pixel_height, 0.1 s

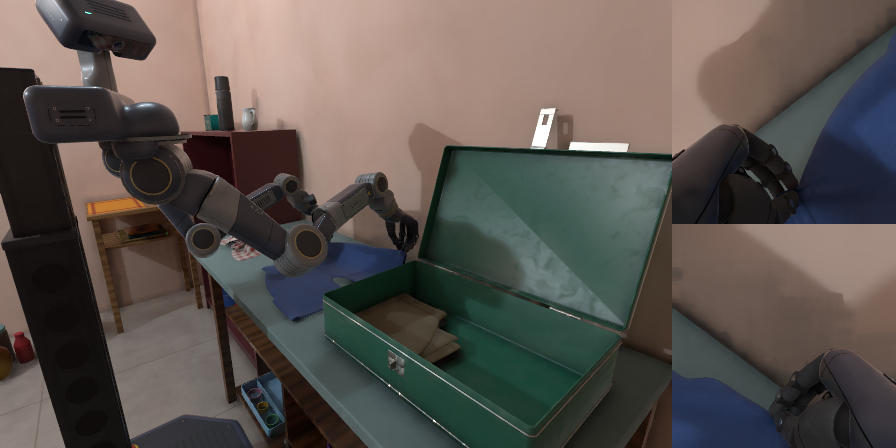R 175 367 995, 3 100 1, 80 -3 59, 0, tips 15 51 120, 22 55 125, 5 56 124, -13 51 122, -28 54 109. L -53 389 1163, 4 100 2, -81 4 -58, 0, tips 17 -44 122, 22 -59 125, 4 -58 125, -12 -53 122, -28 -55 109. Base. Camera 450, -1 28 96, 100 3 0

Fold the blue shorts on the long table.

R394240107501498498501t504516491i498486494m500495498r500500500l500500500 L321234074502500497500t502480490i499515494m500507496r500499500l500500500 B500500500
